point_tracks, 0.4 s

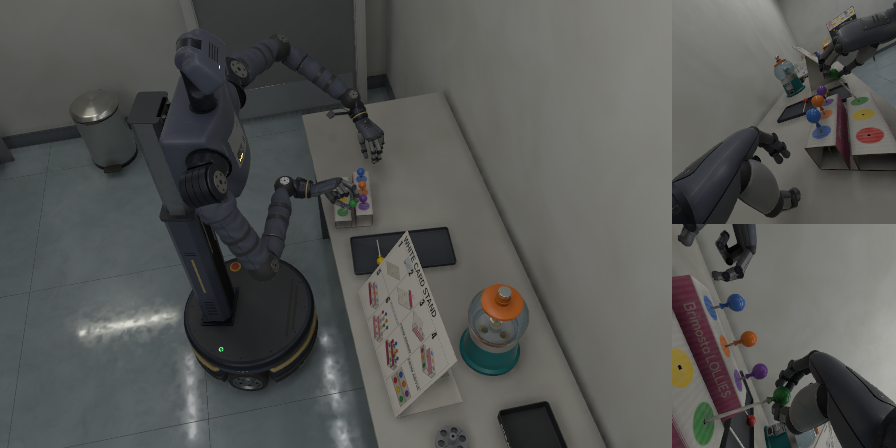R 51 -70 2076, 75 66 12, 66 -70 -28, 20, tips 14 31 124, 24 65 125, 6 66 125, -10 43 56, -22 41 51. L 123 -238 2271, 15 87 46, -52 -33 79, 42, tips 15 -18 124, 23 -76 125, 7 -75 125, -10 -40 66, -21 -39 59. Base. Camera 2453, -6 -63 -78
0: (323.2, 177.1, 2.062)
1: (346.7, 205.8, 2.082)
2: (354.8, 197.2, 2.071)
3: (0.014, 0.031, 0.124)
4: (0.024, 0.065, 0.125)
5: (0.006, 0.066, 0.125)
6: (-0.010, 0.043, 0.056)
7: (-0.022, 0.041, 0.051)
10: (365.3, 124.5, 2.215)
11: (364.7, 154.2, 2.296)
12: (374.6, 158.4, 2.247)
13: (0.015, -0.018, 0.124)
14: (0.023, -0.076, 0.125)
15: (0.007, -0.075, 0.125)
16: (-0.010, -0.040, 0.066)
17: (-0.021, -0.039, 0.059)
base: (0.000, 0.000, 0.000)

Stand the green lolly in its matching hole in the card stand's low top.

0: (318.0, 176.7, 2.085)
1: (345.0, 201.8, 2.084)
2: (349.5, 195.8, 2.077)
3: (0.016, 0.048, 0.118)
4: (0.022, 0.056, 0.122)
5: (0.005, 0.057, 0.121)
7: (-0.021, 0.041, 0.052)
14: (0.023, -0.077, 0.125)
